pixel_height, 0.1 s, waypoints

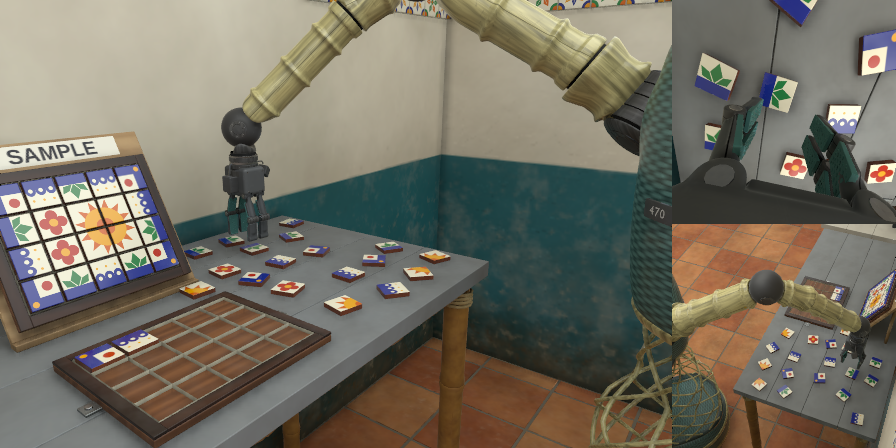R -207 345 1142, 0 100 -1, 70 0 -71, 63. Base. Camera 410, 0 28 96, 100 1 0

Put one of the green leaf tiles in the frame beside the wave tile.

R252232046501501500500 B500500500
